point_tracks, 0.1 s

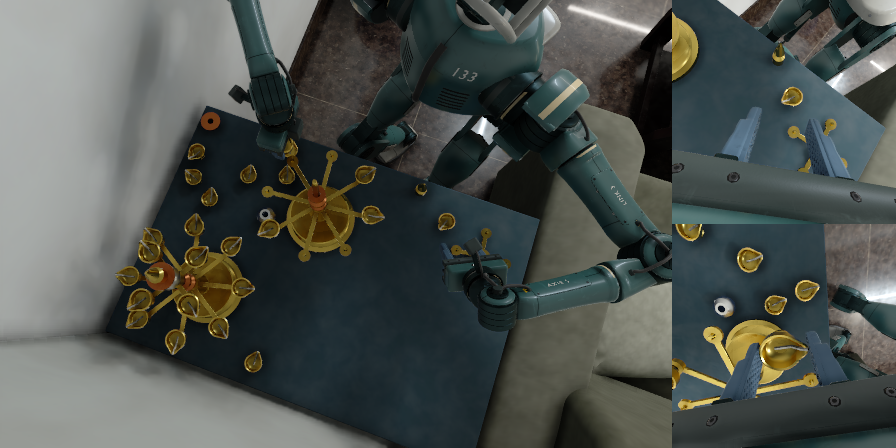R -110 -172 964, 0 21 98, 29 -94 20, 48. L 257 51 957, -7 -44 89, 99 -11 3, 49. Base. Camera 1120, 0 -20 -98
0: (275.9, 116.9, 0.846)
1: (277.9, 156.2, 0.957)
2: (288.0, 127.3, 0.971)
10: (477.5, 278.8, 0.850)
11: (473.5, 245.4, 0.958)
12: (441.1, 249.1, 0.956)
base: (0.000, 0.000, 0.000)

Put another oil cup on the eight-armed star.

0: (305.1, 115.1, 0.834)
1: (304.9, 152.6, 0.946)
2: (312.8, 127.2, 0.958)
10: (502.4, 287.6, 0.882)
11: (490.1, 249.5, 0.986)
12: (459.9, 257.7, 0.983)
